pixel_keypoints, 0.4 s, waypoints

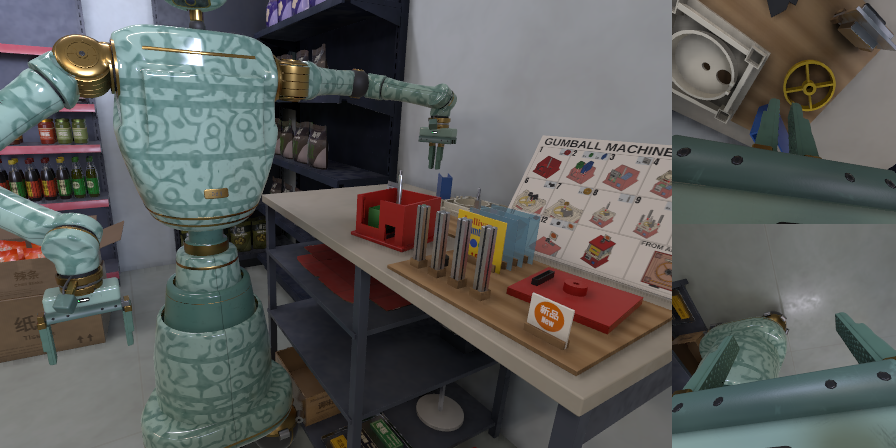R -448 226 714, -3 96 29, -86 13 -50, 110. L 325 -193 1277, -4 96 27, -77 -20 61, 12. Base. Camera 1143, 3 -96 -29

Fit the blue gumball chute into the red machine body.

R247593500 L611357572602408558612409569 B500500500
